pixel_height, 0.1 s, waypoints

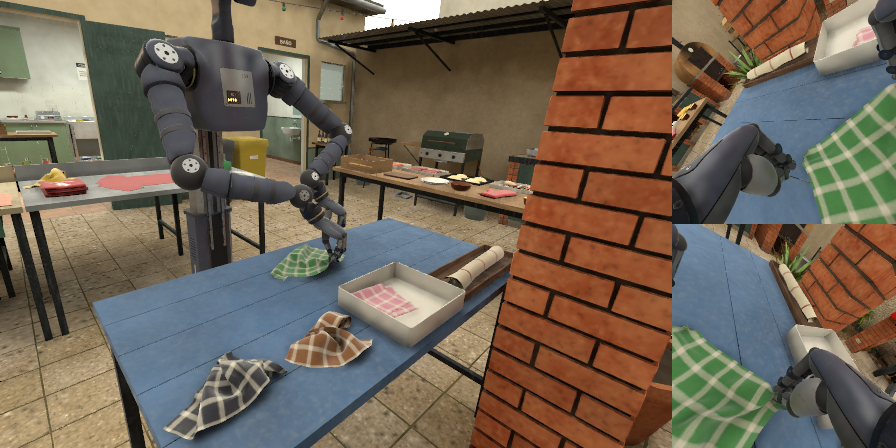R 11 448 1006, 0 100 0, 100 0 0, 0, tips 15 42 124, 21 51 126, 6 51 125, -13 47 122, -28 49 109. L 15 449 1223, 0 100 1, -99 0 11, 0, tips 14 -49 120, 24 -49 125, 3 -48 124, -13 -51 122, -28 -53 109. Base. Camera 529, 1 32 95, 100 -4 0

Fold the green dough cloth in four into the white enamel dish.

R332254081500500500500t505538478i497476488m499490494r500500500l500500500 L334233075500500500538t497531502i503474504m499474503r500479500l499479501 B500500500
